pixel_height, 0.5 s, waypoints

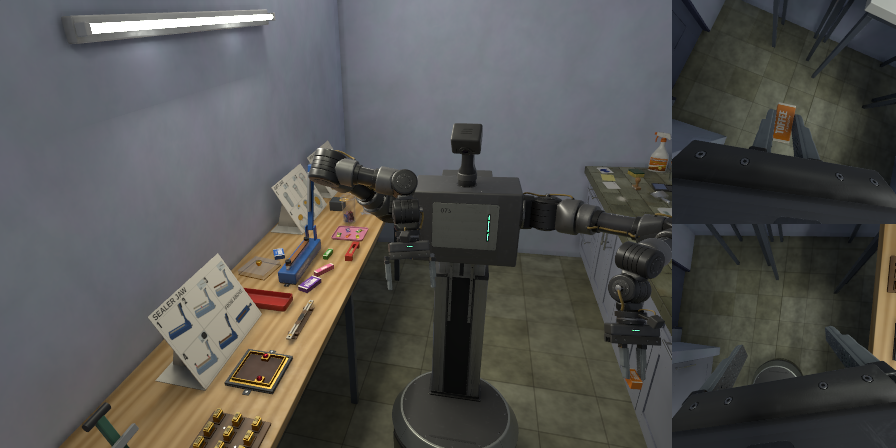R 168 709 1119, 1 88 -48, -100 0 -2, 110. L 681 855 887, -9 84 -53, -99 0 16, 23. Base. Camera 1076, -3 41 91, 100 6 0

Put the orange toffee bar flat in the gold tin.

R410283367 L632373221500500500490 B499500353
